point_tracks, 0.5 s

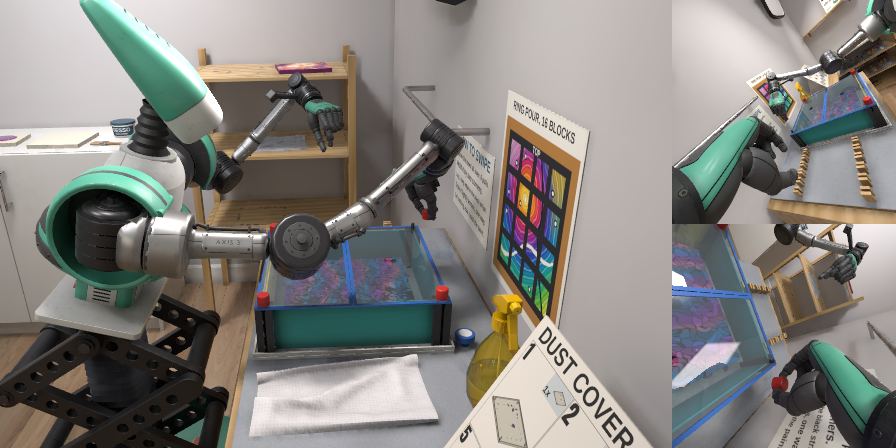R 193 -25 1189, 33 78 52, -49 -34 81, 7, tips 15 31 124, 15 62 126, 7 45 63, -10 43 56, -22 41 51. L -25 -207 1453, 23 97 -5, -40 14 91, 17, tips 15 -25 125, 15 -69 125, 7 -43 74, -10 -41 66, -21 -39 59. Base. Camera 613, -2 -92 -39
0: (411.3, 163.6, 1.126)
1: (429.9, 213.1, 1.178)
2: (422.1, 209.0, 1.200)
3: (0.015, 0.031, 0.124)
4: (0.015, 0.062, 0.126)
5: (0.007, 0.045, 0.063)
6: (-0.010, 0.043, 0.056)
7: (-0.022, 0.041, 0.051)
10: (315.1, 98.8, 1.459)
11: (322.9, 145.1, 1.470)
12: (328.2, 141.4, 1.437)
13: (0.015, -0.025, 0.125)
14: (0.015, -0.069, 0.125)
15: (0.007, -0.043, 0.074)
16: (-0.010, -0.041, 0.066)
17: (-0.021, -0.039, 0.059)
base: (0.000, 0.000, 0.000)

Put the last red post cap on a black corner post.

0: (398.1, 168.7, 1.181)
1: (414.8, 214.9, 1.238)
2: (409.1, 212.0, 1.254)
3: (0.016, 0.042, 0.122)
4: (0.017, 0.051, 0.123)
7: (-0.021, 0.041, 0.052)
10: (315.1, 98.8, 1.459)
11: (322.8, 145.1, 1.470)
12: (328.3, 141.3, 1.436)
